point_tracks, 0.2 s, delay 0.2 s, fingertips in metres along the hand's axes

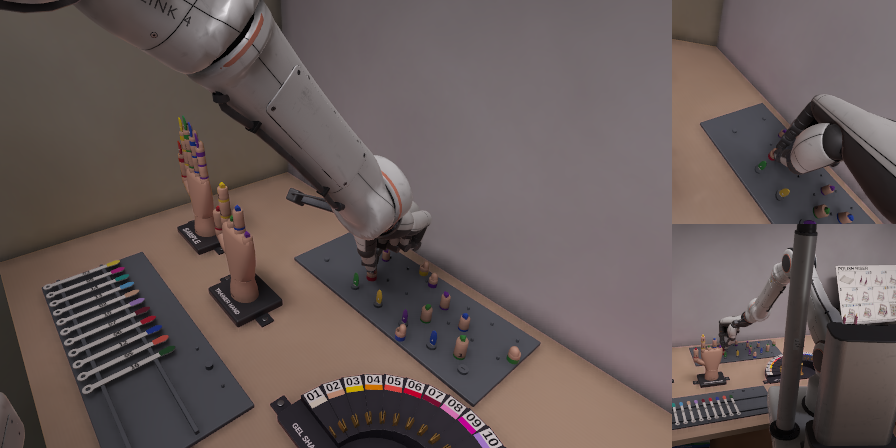R 69 67 811, -4 73 68, 43 -61 67, 0, tips 22 58 176, 23 75 178, 9 64 89, -14 61 79, -31 59 72. Base. Camera 548, 2 -84 -54
0: (379.7, 210.7, 0.729)
1: (370.5, 262.9, 0.805)
2: (374.5, 255.8, 0.818)
3 thumb: (0.022, 0.058, 0.176)
4 index: (0.023, 0.075, 0.178)
5 middle: (0.009, 0.064, 0.089)
6 ring: (-0.014, 0.061, 0.079)
7 little: (-0.031, 0.059, 0.072)
base: (0.000, 0.000, 0.000)

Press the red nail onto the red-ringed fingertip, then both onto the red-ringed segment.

0: (378.7, 216.5, 0.735)
1: (369.6, 268.1, 0.810)
2: (373.6, 261.0, 0.823)
3 thumb: (0.024, 0.071, 0.171)
4 index: (0.025, 0.061, 0.173)
7 little: (-0.030, 0.059, 0.072)
